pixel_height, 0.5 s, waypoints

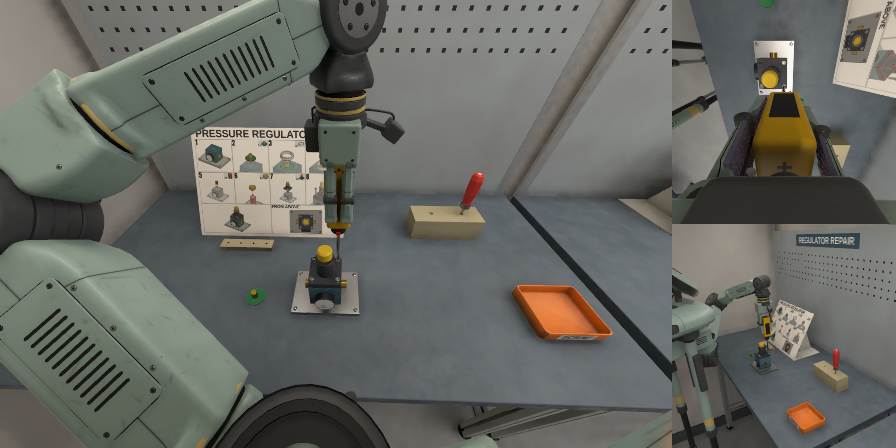R 5 239 318, 0 100 1, 3 -1 100, 41. Base. Camera 485, 0 67 74, 100 0 0

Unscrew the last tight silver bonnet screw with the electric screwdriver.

R338205238499500500491 B500500500
